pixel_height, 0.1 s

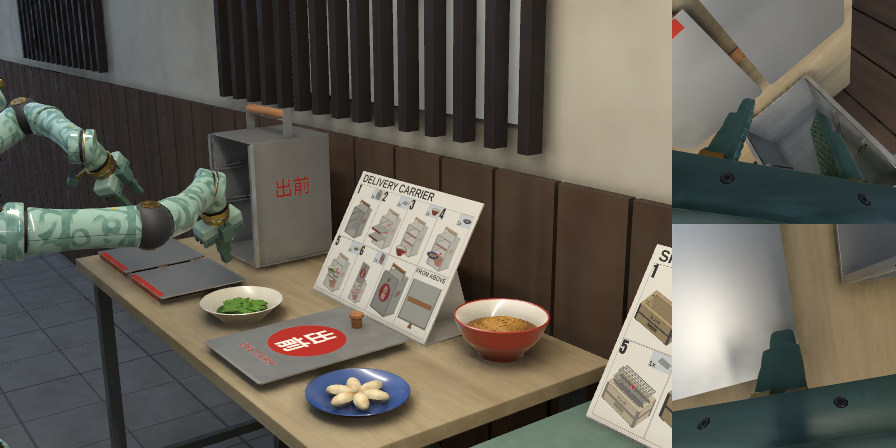R -283 610 1996, 8 91 40, 77 -31 55, 0. L -508 481 2073, 38 75 55, 8 -62 78, 55. Base. Camera 680, -1 26 97, 100 3 0

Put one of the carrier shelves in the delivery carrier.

R229256062501501499500 L143211176522522494500
